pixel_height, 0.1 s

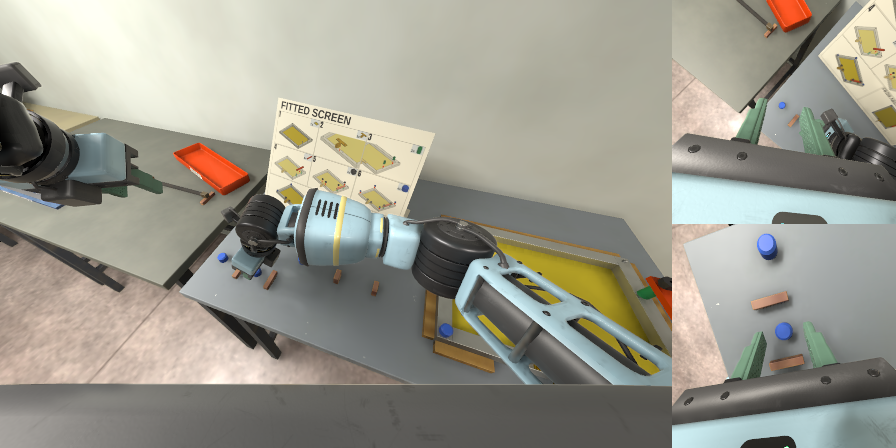R -199 480 294, -34 93 14, 37 -1 93, 48. L -316 226 280, -10 81 57, 99 0 17, 42. Base. Head 0 48. Camera 518, 0 74 67, 100 0 0

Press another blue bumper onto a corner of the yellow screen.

R255268024500500500500 L136187293 B500500500 E500500
